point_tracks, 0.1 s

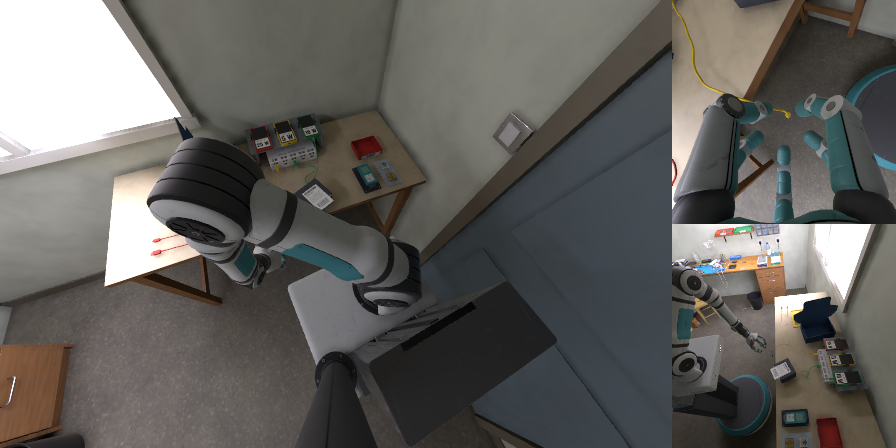R -227 99 866, 6 -15 99, -9 98 16, 54, tips 0 -35 146, 34 -11 147, 21 28 147, -20 28 146, -34 -11 147. Base. Camera 1692, 0 -46 -89
0: (264.8, 258.1, 0.748)
1: (276.7, 239.2, 0.860)
2: (275.8, 257.7, 0.872)
3: (0.000, -0.035, 0.146)
4: (0.034, -0.011, 0.147)
5: (0.021, 0.028, 0.147)
6: (-0.020, 0.028, 0.146)
7: (-0.034, -0.011, 0.147)
base: (0.000, 0.000, 0.000)

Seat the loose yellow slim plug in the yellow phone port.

0: (269.4, 265.9, 0.766)
1: (276.9, 243.8, 0.873)
2: (278.2, 261.7, 0.892)
3: (0.000, -0.036, 0.146)
5: (0.021, 0.029, 0.147)
6: (-0.021, 0.029, 0.147)
